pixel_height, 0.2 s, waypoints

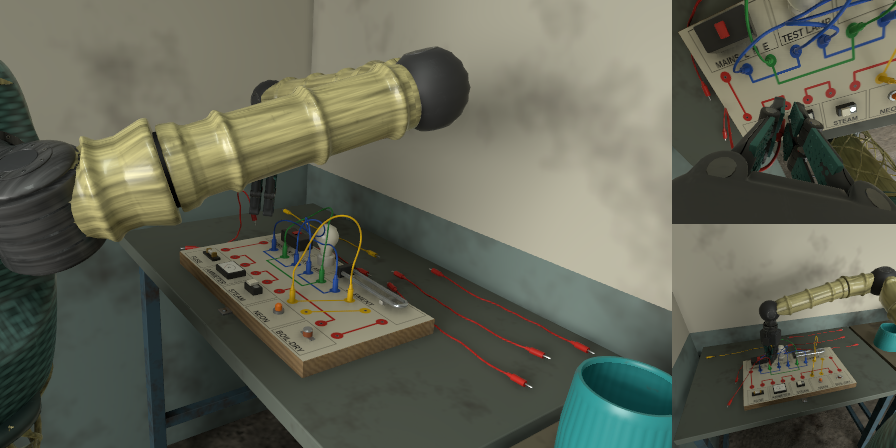R -143 397 1245, -8 100 0, 0 0 -100, 10. Base. Camera 566, 2 33 95, 100 -5 0

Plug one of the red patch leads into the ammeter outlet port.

R267227133500508519495 B500500500
